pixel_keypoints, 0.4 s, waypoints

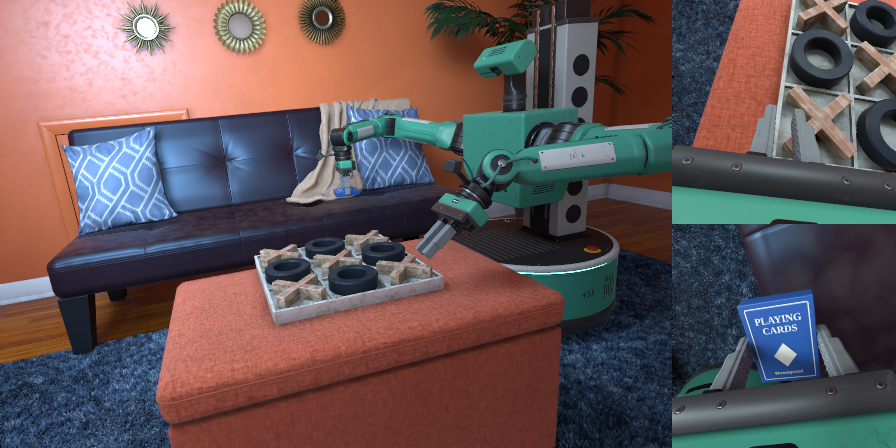R 39 -136 1702, 9 96 26, -18 -24 95, 66. L 176 50 830, -67 74 -2, -28 -22 93, 17. Camera 788, -9 -96 -26

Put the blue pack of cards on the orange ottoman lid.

R516392442521442446516437441 L629469500
